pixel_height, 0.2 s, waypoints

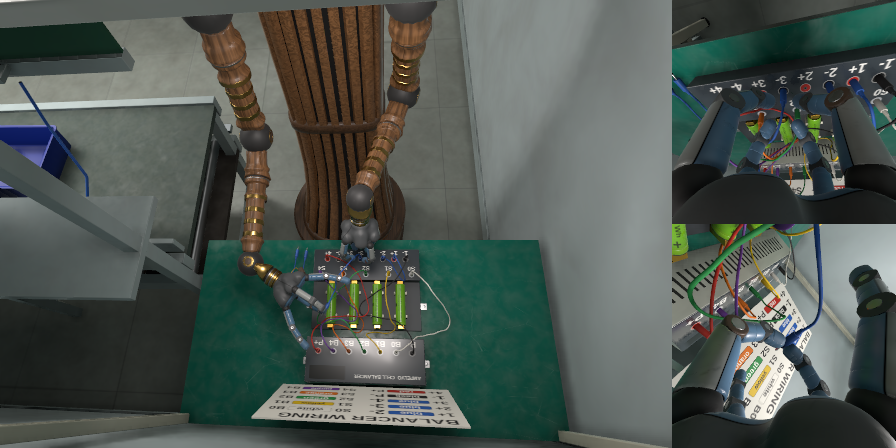R -160 1265 250, 83 17 -53, 14 -99 -9, 4, tips 0 -11 162, 115 0 177, 0 12 161, -116 0 177. L -56 1368 474, -5 96 -27, 83 19 52, 41, tips 0 30 179, 31 0 179, 0 -30 179, -30 0 179. Base. Camera 1466, -9 92 39, 99 10 0

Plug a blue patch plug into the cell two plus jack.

R330310196514493498496t500512490i501500500m501484488r500500500 L361235158499500500497t500499499i497500499m500503499r502500499 B500501500
